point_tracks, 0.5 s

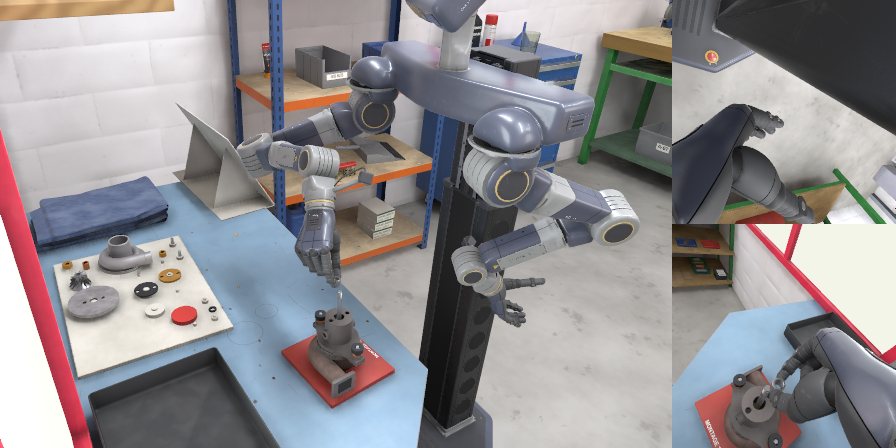R -2 108 1089, 26 89 36, -31 43 -85, 4, tips 15 33 124, 16 60 125, 6 45 62, -10 42 56, -22 42 50. L 472 178 1333, 98 8 20, 20 -70 -68, 96, tips 15 12 123, 21 -106 124, 4 -106 125, -13 -107 122, -28 -104 102. Base. Camera 869, 3 -86 -50
0: (317.4, 223.1, 1.045)
1: (335.8, 273.8, 1.099)
2: (332.1, 280.0, 1.079)
3: (0.015, 0.033, 0.124)
4: (0.016, 0.060, 0.125)
5: (0.006, 0.045, 0.062)
6: (-0.010, 0.042, 0.056)
7: (-0.022, 0.042, 0.050)
10: (482.8, 293.2, 1.309)
11: (538.9, 280.7, 1.293)
12: (518.1, 309.9, 1.373)
13: (0.015, 0.012, 0.123)
14: (0.021, -0.106, 0.124)
15: (0.004, -0.106, 0.125)
16: (-0.013, -0.107, 0.122)
17: (-0.028, -0.104, 0.102)
base: (0.000, 0.000, 0.000)

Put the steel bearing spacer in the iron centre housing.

0: (321.8, 229.8, 1.046)
1: (339.4, 280.3, 1.099)
2: (336.5, 285.7, 1.082)
3: (0.018, 0.049, 0.119)
4: (0.018, 0.046, 0.120)
6: (-0.010, 0.043, 0.056)
10: (482.8, 293.2, 1.309)
11: (538.9, 280.8, 1.293)
12: (518.1, 310.0, 1.372)
